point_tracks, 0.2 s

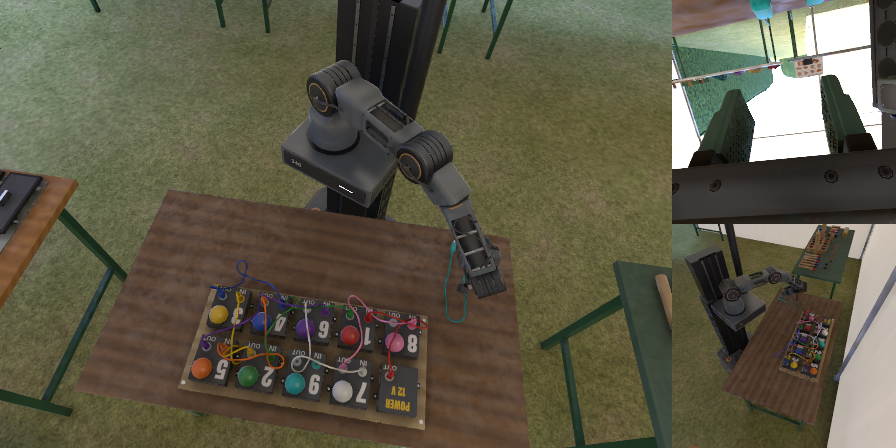R 389 52 1130, 13 -46 88, -98 -17 6, 55. Base. Camera 1058, 3 -53 -84
0: (481.0, 264.9, 1.025)
1: (486.3, 243.9, 1.128)
2: (459.4, 239.3, 1.132)
base: (0.000, 0.000, 0.000)

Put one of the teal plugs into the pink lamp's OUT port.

0: (477.2, 264.6, 1.053)
1: (479.6, 243.8, 1.156)
2: (463.2, 240.5, 1.160)
